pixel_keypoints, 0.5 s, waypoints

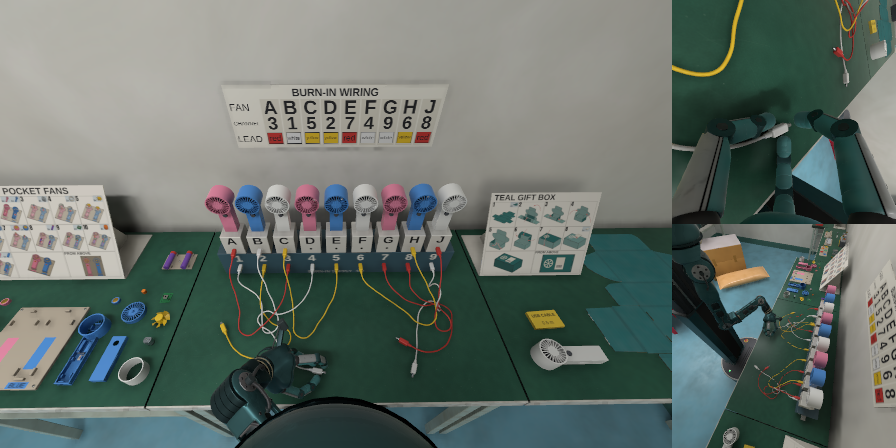R -49 359 678, 72 34 61, 54 29 -79, 27, tips 0 -21 151, 20 11 152, -19 11 152. Base. Head 0 46. Camera 757, 0 -70 -72

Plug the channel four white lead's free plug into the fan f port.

R440714504476708498484724508t500503502i496498500m503498501 B500500500
